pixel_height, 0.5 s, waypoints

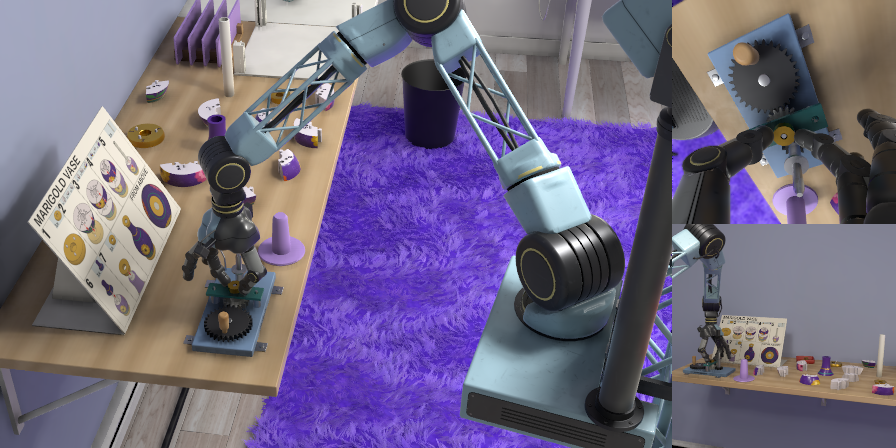R -202 1310 1548, 1 100 0, -84 1 55, 24, tips 0 -24 175, 30 94 176, 0 23 178, -30 95 176. Base. Camera 1388, 0 60 80, 100 0 0

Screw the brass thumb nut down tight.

R233280078500412500488t500505498i500524486m500490496r500523486 B500500500
